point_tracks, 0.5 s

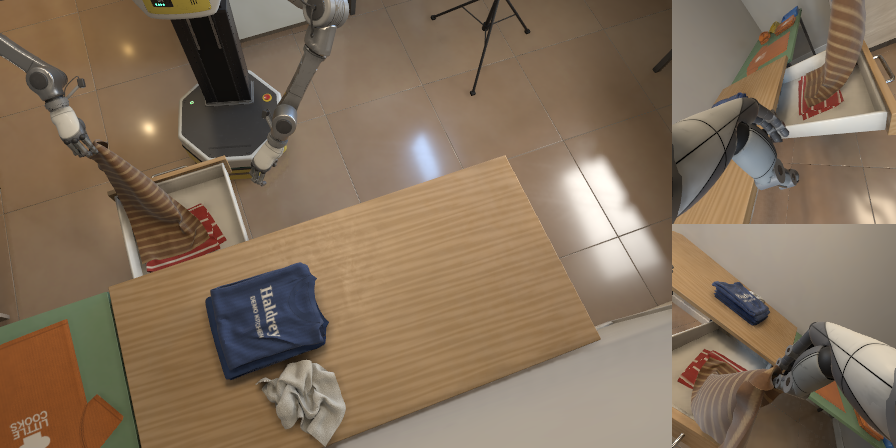R -765 -231 1541, 10 54 83, 40 74 -54, 0, tips 17 39 135, 26 55 136, 6 53 136, -11 51 132. L -241 -184 1692, 0 33 94, 65 -72 25, 55, tips 13 -15 134, 25 -86 135, 6 -87 135, -11 -87 131. Base. Camera 2459, 0 -33 -94
0: (69.1, 121.8, 1.441)
1: (89.8, 147.1, 1.547)
2: (90.7, 151.4, 1.536)
3: (0.017, 0.039, 0.135)
4: (0.026, 0.055, 0.136)
5: (0.006, 0.053, 0.136)
6: (-0.011, 0.051, 0.132)
10: (259.8, 153.3, 1.579)
11: (272.3, 162.0, 1.701)
12: (257.3, 177.1, 1.682)
13: (0.013, -0.015, 0.134)
14: (0.025, -0.086, 0.135)
15: (0.006, -0.087, 0.135)
16: (-0.011, -0.087, 0.131)
base: (0.000, 0.000, 0.000)

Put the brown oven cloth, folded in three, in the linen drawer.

0: (69.1, 121.9, 1.441)
1: (89.9, 147.2, 1.547)
2: (90.7, 151.5, 1.536)
3: (0.019, 0.064, 0.125)
4: (0.022, 0.042, 0.131)
5: (0.006, 0.045, 0.132)
10: (255.8, 151.9, 1.582)
11: (263.3, 159.9, 1.705)
12: (251.7, 173.5, 1.687)
13: (0.014, -0.020, 0.134)
14: (0.025, -0.081, 0.135)
15: (0.006, -0.082, 0.135)
16: (-0.011, -0.082, 0.131)
